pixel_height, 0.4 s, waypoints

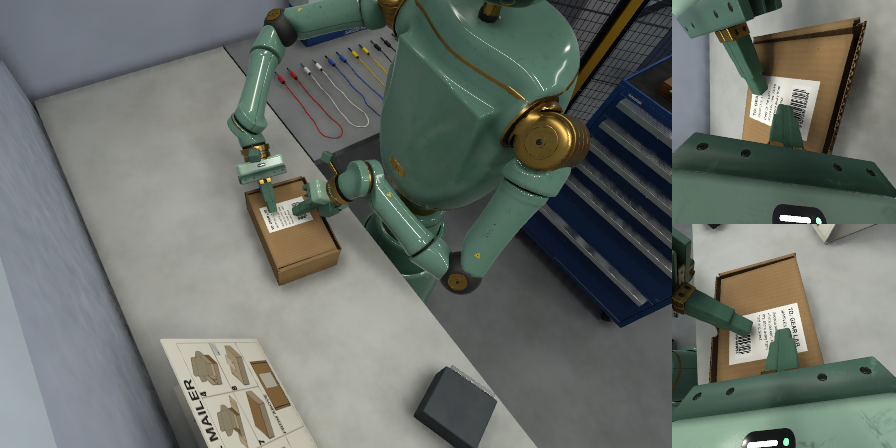R -76 854 584, 31 66 -68, -91 -1 -42, 0. L -11 855 579, -68 73 4, 71 65 28, 0. Base. Camera 945, 8 84 54, 100 -10 0

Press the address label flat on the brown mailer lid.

R266209084501500500501 L308207084500500499500 B500500500
